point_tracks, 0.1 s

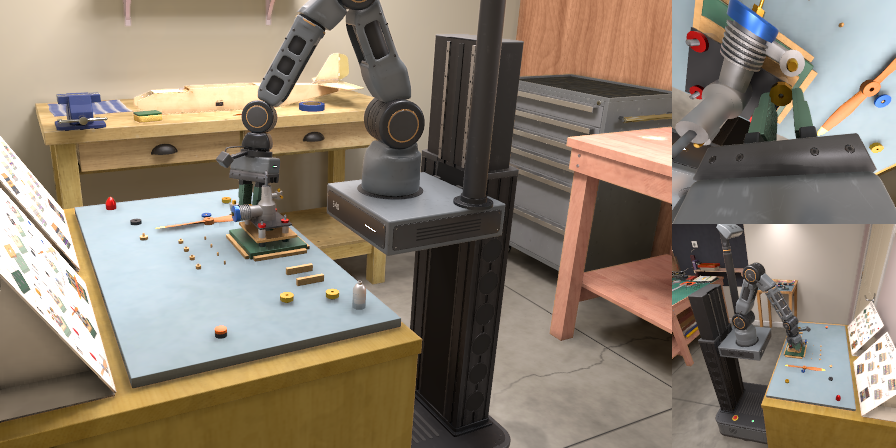R -186 -46 1437, -11 98 14, -92 -16 36, 22. Base. Camera 550, 2 -94 -34
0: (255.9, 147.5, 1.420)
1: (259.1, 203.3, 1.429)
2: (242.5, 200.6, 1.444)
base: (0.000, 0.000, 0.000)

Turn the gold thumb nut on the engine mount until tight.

0: (256.2, 147.6, 1.419)
1: (262.1, 203.9, 1.426)
2: (239.8, 200.1, 1.447)
base: (0.000, 0.000, 0.001)
